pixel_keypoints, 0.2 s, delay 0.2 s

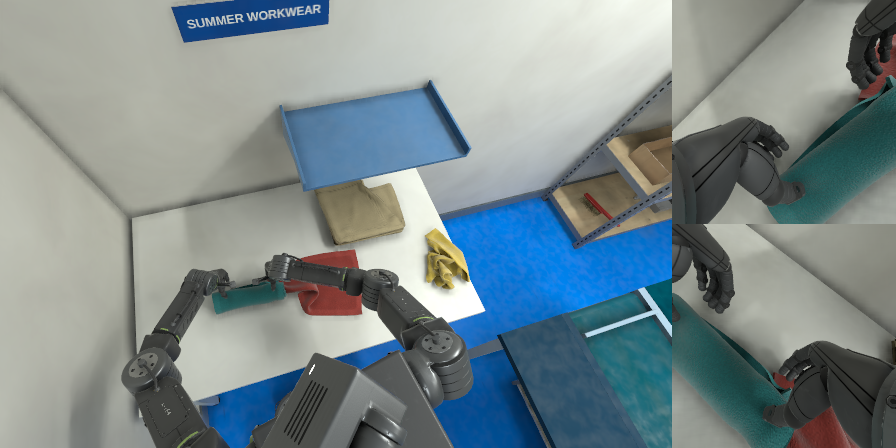R -223 198 1199, -11 74 66, -34 -66 67, 43, tips 12 11 104, 18 67 105, 3 67 105, -11 67 102, -24 66 92. L -374 219 1181, 8 70 71, 18 69 -70, 43, tips 13 -11 104, 18 -67 105, 3 -66 105, -10 -67 102, -24 -68 92. Base. Camera 1214, 6 -47 -88

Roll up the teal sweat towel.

R433545501436588507432570500t500501500i500500500m500501500r500501500l501503500 L378559500389599507390580500t500499501i500500500m500499500r500500500l500499500 B500500500
